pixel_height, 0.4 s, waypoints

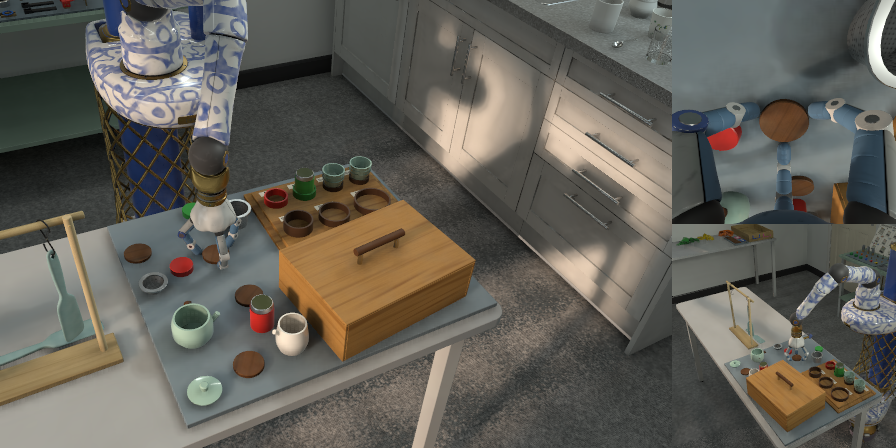R -200 959 1028, 0 100 0, 100 0 -8, 60, tips 0 -38 140, 33 19 140, -33 19 140. Base. Camera 979, 4 64 77, 100 -6 0

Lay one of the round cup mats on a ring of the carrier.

R215253017500500500491t500504497i496498494m504498494
